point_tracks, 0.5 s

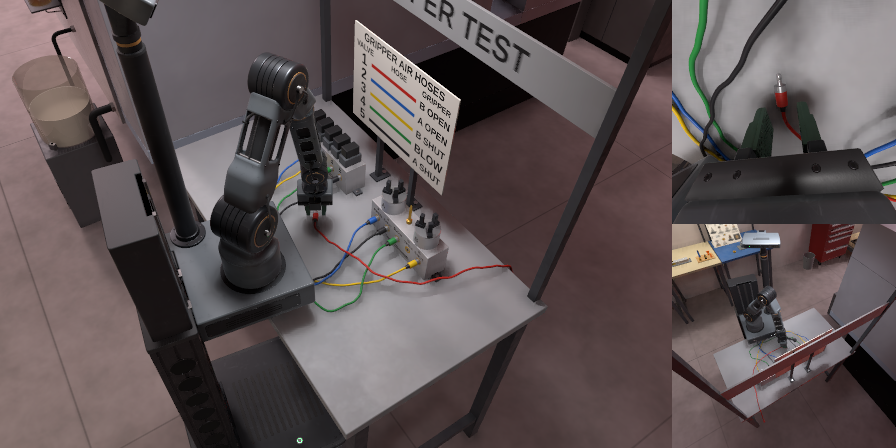R -57 -46 1604, 0 52 85, 100 -1 0, 32. Base. Camera 1227, 0 -67 -75
0: (313.6, 182.0, 1.502)
1: (305.8, 206.8, 1.604)
2: (324.3, 206.7, 1.604)
base: (0.000, 0.000, 0.000)

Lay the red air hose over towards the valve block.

0: (336.5, 176.1, 1.430)
1: (329.1, 200.7, 1.536)
2: (347.8, 204.1, 1.527)
